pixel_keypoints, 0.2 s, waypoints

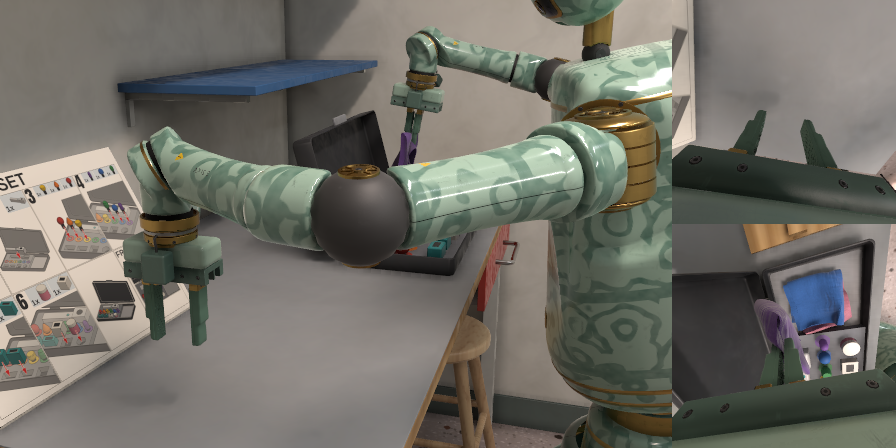R 172 -196 1680, -14 94 32, 94 22 -26, 4. L -196 134 908, 1 97 26, 95 7 -31, 47. Base. Camera 469, -1 -96 -27

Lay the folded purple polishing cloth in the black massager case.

R581300508565375508578379507 L336521500 B500499500
